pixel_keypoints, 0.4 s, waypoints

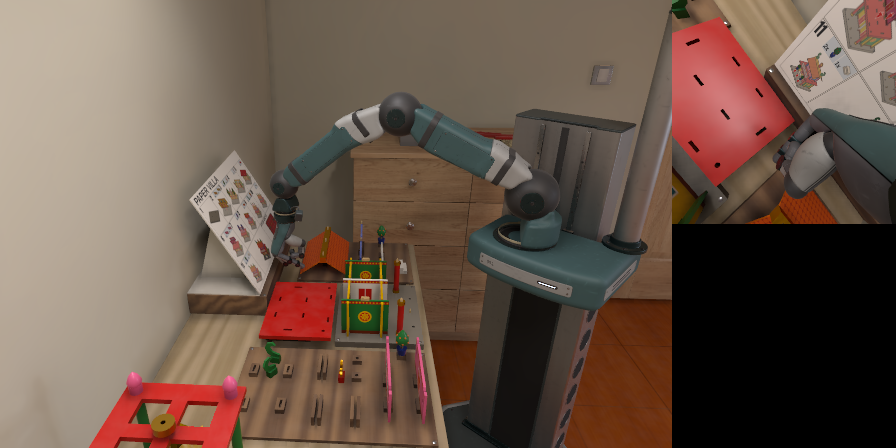R -97 113 1358, 60 69 40, -79 59 16, 0, tips 21 44 80, 17 47 124, 6 43 74. Base. Camera 745, -1 -91 -42

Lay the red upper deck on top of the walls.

R430493470462536473457542472t500500500i500501500m500500500 B500500500
